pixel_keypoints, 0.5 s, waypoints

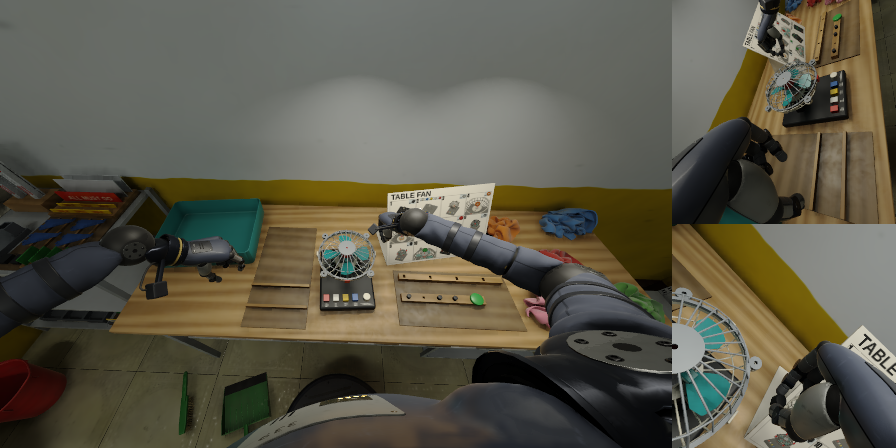R 166 44 788, 0 64 77, -20 -75 63, 3, tips 15 34 123, 16 59 124, 7 45 63, -10 42 56, -22 41 51. L -279 128 584, 0 63 77, -84 42 -35, 26, tips 15 -19 125, 15 -75 125, 6 -43 74, -10 -40 66, -22 -39 59. Camera 822, 0 -64 -77

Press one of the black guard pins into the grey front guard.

R535472560531507558530504549t501511496i502490496m500499501r499500500l500500500 L373533500386577502401566497t500500500i501500499m500500499r500500500l500500500
